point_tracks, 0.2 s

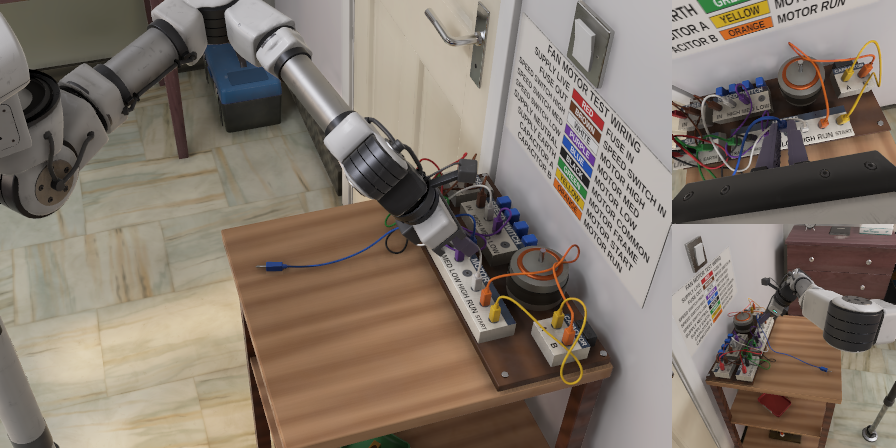R 187 27 1263, 61 45 65, 28 65 -71, 10. Base. Camera 1802, -1 -74 -68
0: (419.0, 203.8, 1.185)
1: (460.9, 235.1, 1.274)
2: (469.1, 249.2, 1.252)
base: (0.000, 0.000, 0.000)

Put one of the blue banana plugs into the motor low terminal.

0: (418.0, 212.4, 1.196)
1: (460.8, 245.1, 1.282)
2: (466.2, 254.6, 1.267)
